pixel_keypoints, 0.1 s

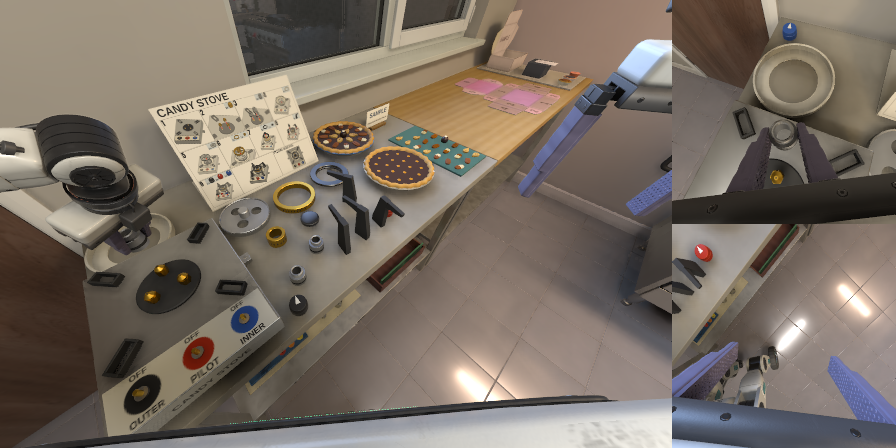R 349 -41 316, 0 65 76, 96 21 -18, 128. L -406 30 448, -49 43 76, 34 -71 61, 37. Base. Camera 494, 0 -65 -76

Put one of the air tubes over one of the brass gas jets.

R843322501 L281499406304530410283561414 B500500500
